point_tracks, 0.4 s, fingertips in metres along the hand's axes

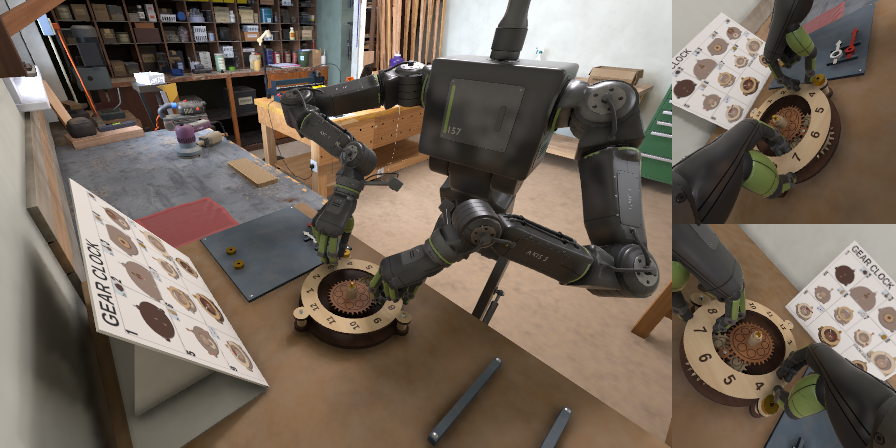R 3 71 720, -1 84 54, -56 44 -70, 15, tips 19 39 121, 24 69 126, 7 69 125, -10 40 63, -21 40 58. L 119 148 633, -4 84 54, 100 6 -3, 26, tips 13 -27 125, 24 -66 125, 7 -69 125, -10 -43 56, -22 -42 51. Base. Camera 1362, 2 -84 -54
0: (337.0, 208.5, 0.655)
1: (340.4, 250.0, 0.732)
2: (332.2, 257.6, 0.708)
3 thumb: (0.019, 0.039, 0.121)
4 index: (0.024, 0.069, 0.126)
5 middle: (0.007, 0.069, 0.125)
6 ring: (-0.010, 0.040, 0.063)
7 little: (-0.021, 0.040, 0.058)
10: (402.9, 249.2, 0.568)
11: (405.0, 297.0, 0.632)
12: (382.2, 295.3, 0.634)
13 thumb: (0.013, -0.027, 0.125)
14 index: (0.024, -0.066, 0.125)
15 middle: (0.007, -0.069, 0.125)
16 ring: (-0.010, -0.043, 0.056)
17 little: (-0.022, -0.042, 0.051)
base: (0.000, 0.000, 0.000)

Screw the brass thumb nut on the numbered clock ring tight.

0: (337.1, 209.1, 0.658)
1: (344.2, 246.7, 0.747)
2: (328.3, 261.5, 0.700)
3 thumb: (0.011, 0.007, 0.125)
4 index: (0.024, 0.069, 0.125)
6 ring: (-0.010, 0.040, 0.066)
7 little: (-0.021, 0.039, 0.059)
10: (403.1, 249.4, 0.567)
11: (401.4, 297.0, 0.632)
12: (386.1, 296.0, 0.633)
13 thumb: (0.018, -0.043, 0.121)
14 index: (0.023, -0.060, 0.124)
15 middle: (0.006, -0.058, 0.121)
